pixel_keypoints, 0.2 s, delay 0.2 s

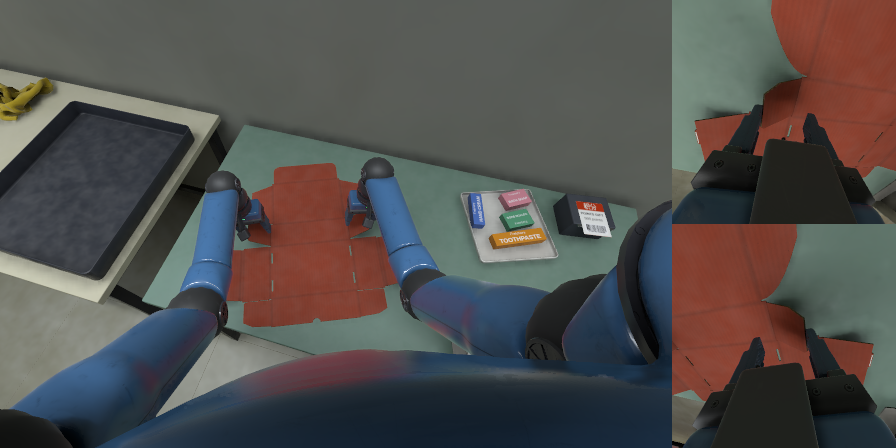R 70 -13 964, -13 49 86, 99 -3 17, 61. L -234 16 948, 13 46 88, 99 -16 -6, 60. Base. Head -12 61. Camera 903, 0 -49 -87

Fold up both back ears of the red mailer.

R543469541520500534542500536 L394489537423513531401520534 B500500500
